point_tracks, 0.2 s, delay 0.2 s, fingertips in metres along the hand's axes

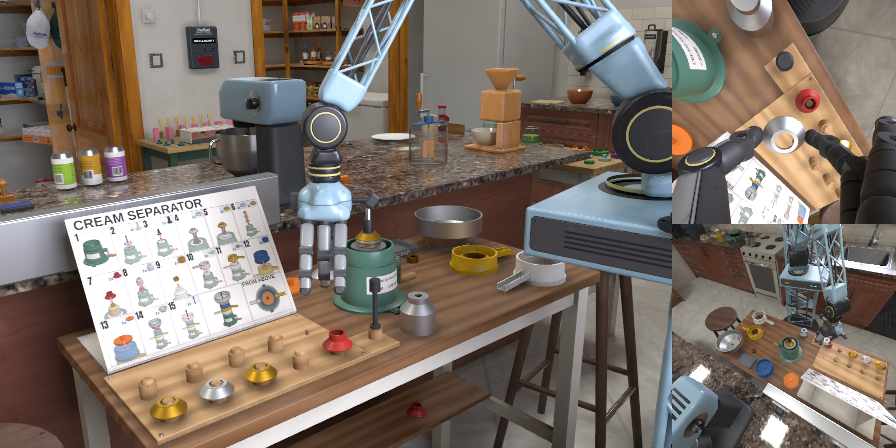R -20 88 1229, 1 97 25, -4 25 -97, 54, tips 0 -40 176, 30 118 163, 0 38 178, -30 113 166. Base. Camera 573, -3 -96 -28
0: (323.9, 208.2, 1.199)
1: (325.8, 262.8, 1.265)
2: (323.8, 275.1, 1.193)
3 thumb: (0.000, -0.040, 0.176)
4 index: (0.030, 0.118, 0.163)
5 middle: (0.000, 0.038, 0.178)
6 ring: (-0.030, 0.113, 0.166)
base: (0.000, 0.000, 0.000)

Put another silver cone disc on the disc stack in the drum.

0: (339.7, 172.9, 1.256)
1: (341.0, 227.7, 1.315)
2: (340.1, 235.5, 1.258)
3 thumb: (0.000, -0.037, 0.175)
4 index: (0.030, 0.119, 0.162)
5 middle: (0.000, 0.034, 0.178)
6 ring: (-0.030, 0.114, 0.166)
